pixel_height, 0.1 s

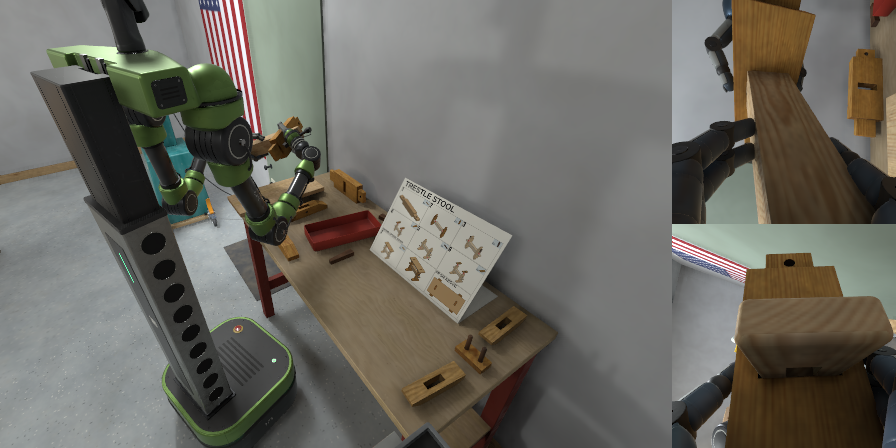R -227 522 1413, -39 18 90, 47 88 3, 84, tips 0 -40 144, 12 61 146, -12 60 145. L -339 578 1446, 99 -12 3, 12 99 2, 54, tips 0 41 145, 12 -31 147, -12 -30 146. Base. Camera 833, -1 57 82, 100 2 0

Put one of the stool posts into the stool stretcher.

R290136303516510454485t500521496i500469500m500468501 L267161213502530502446t500469492i500529491m500529491
